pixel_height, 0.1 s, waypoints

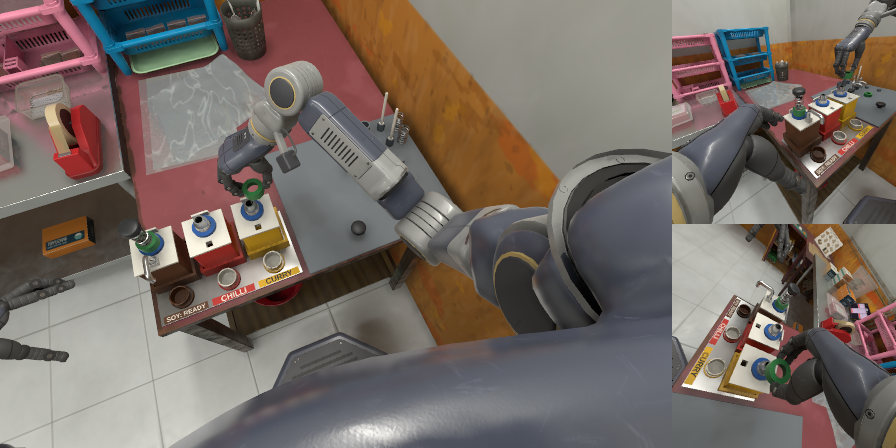R -168 552 351, 0 100 0, -98 0 -20, 35, tips 15 19 125, 24 69 126, 6 69 125, -10 42 56, -22 42 51. L -463 572 95, 55 79 26, 8 26 -96, 96, tips 15 12 123, 21 -106 124, 4 -106 125, -13 -107 122, -28 -104 102. Base. Head -22 64. Camera 763, 0 90 44, 100 0 0

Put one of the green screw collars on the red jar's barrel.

R237189211500475500486t501513497i499493498m500495498r499500501l500500500 L062319192 B500500500 E502499
